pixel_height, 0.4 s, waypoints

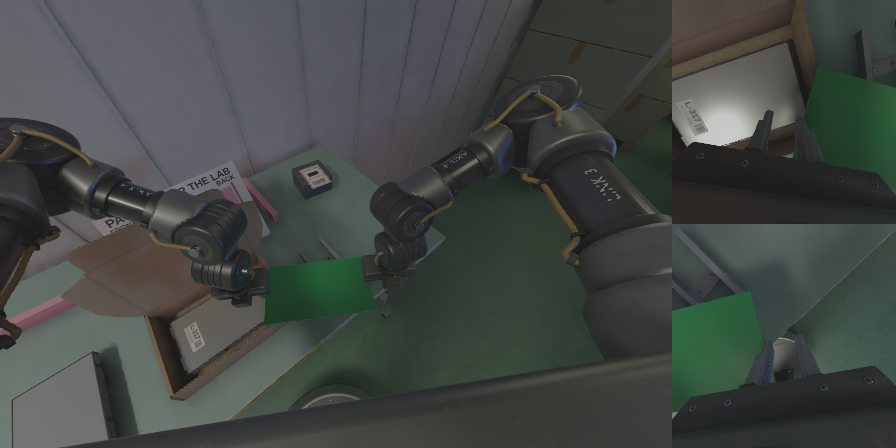R 111 590 294, -3 98 17, 99 1 13, 30. L -200 589 252, -2 98 18, 99 0 14, 30. Camera 694, 0 78 63, 100 0 0

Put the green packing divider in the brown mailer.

R341274105500476502502 L218314106500476498502
